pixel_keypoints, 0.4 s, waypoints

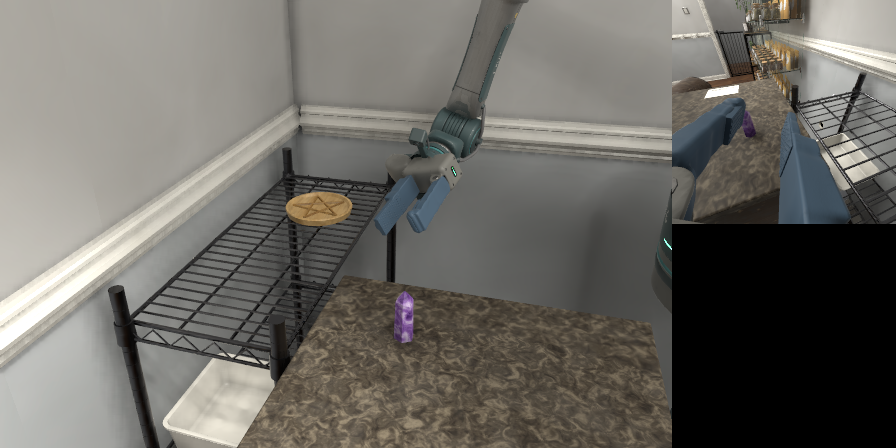R 77 -2 905, -54 64 -54, -69 2 72, 48. Camera 526, -3 -89 -45

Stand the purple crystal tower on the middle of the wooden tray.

R579443411581550428536540406
